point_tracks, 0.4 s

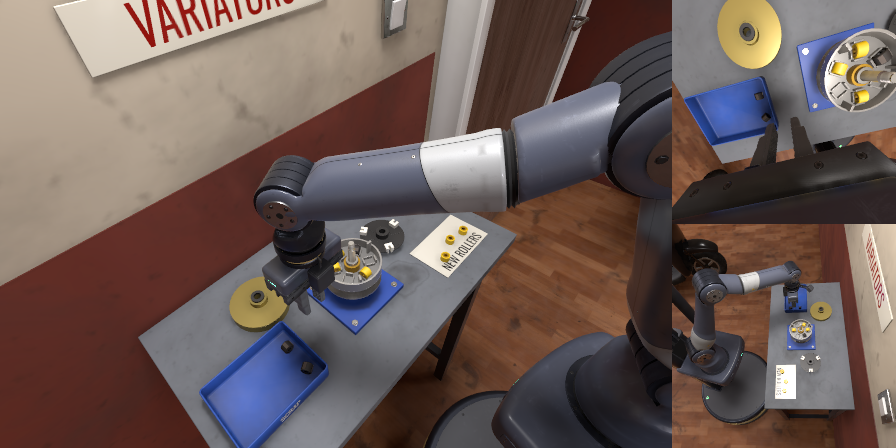R -39 122 570, 6 70 71, 68 -55 49, 22. Camera 631, -6 -70 -71
0: (301.2, 250.5, 0.485)
1: (301.1, 307.6, 0.560)
2: (319.6, 290.6, 0.580)

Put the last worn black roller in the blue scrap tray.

0: (333.4, 181.4, 0.515)
1: (325.6, 239.3, 0.598)
2: (349.9, 235.1, 0.602)
